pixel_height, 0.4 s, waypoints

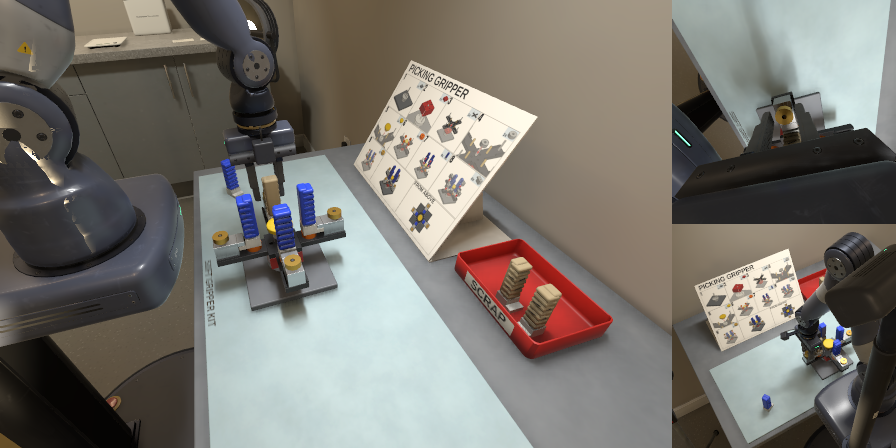R -134 337 549, 1 100 0, 94 -1 34, 33. Base. Camera 466, -2 61 80, 100 3 0

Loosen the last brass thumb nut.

R268189129500499500467 B500500500
